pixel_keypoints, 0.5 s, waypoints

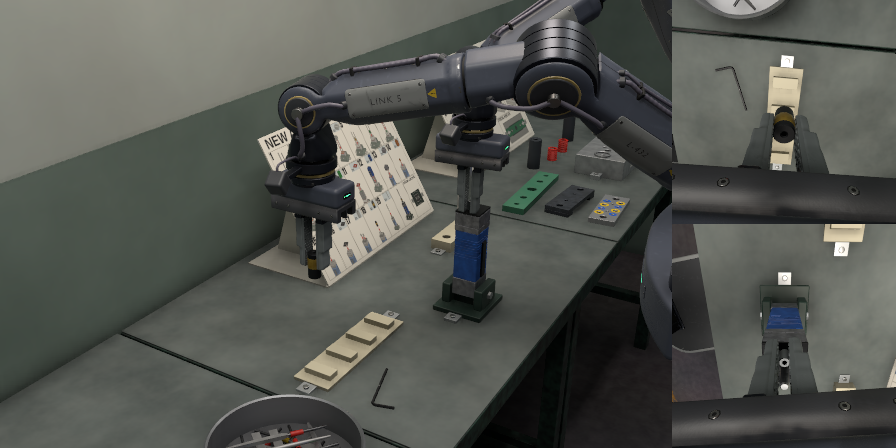R 221 -33 1344, 2 91 40, -88 -18 43, 9. L -30 48 1149, 2 91 41, -83 -21 51, 18. Base. Camera 721, -2 -91 -41

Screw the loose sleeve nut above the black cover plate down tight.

R632365504631475494625461514 L475431500468545499487552502 B500501500
